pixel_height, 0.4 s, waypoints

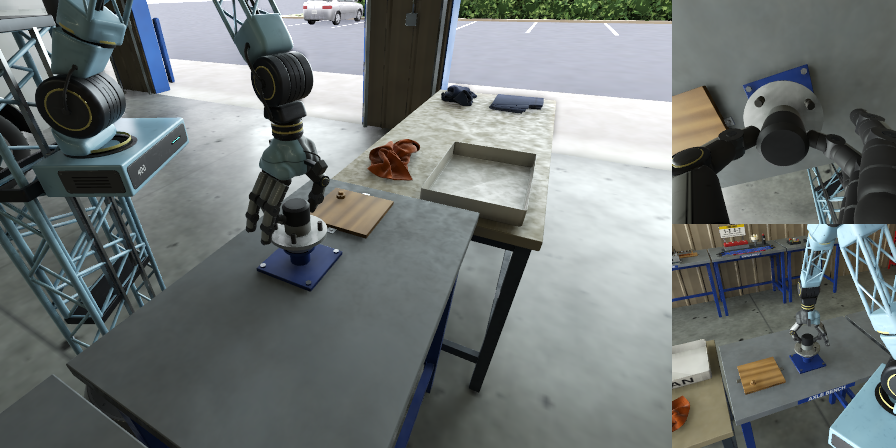R -96 403 653, 0 100 1, -75 1 -66, 55, tips 0 -41 167, 30 95 176, 0 37 167, -30 95 177. Camera 545, -1 55 83, 100 2 0

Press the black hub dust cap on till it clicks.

R294205160500500500502t500497506i500501500m500503507r500501500
